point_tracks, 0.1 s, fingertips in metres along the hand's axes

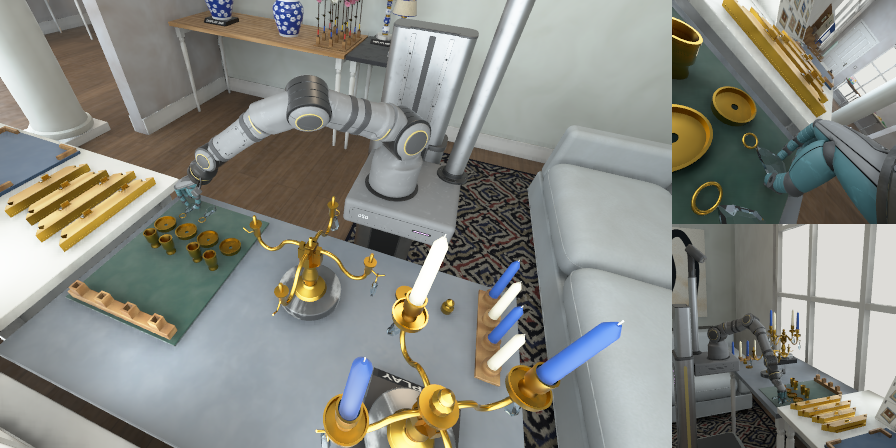R -432 -59 940, -6 71 70, -95 -26 18, 13, tips 12 21 105, 13 55 105, 6 37 59. Base. Camera 656, 7 -71 -70
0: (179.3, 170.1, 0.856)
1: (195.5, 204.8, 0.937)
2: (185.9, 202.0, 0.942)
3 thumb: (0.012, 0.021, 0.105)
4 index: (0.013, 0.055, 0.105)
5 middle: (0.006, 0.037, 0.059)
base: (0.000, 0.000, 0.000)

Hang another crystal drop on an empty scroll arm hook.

0: (177.1, 165.7, 0.841)
1: (191.6, 200.9, 0.923)
2: (185.3, 199.4, 0.926)
3 thumb: (0.013, 0.029, 0.103)
4 index: (0.014, 0.048, 0.104)
5 middle: (0.006, 0.037, 0.057)
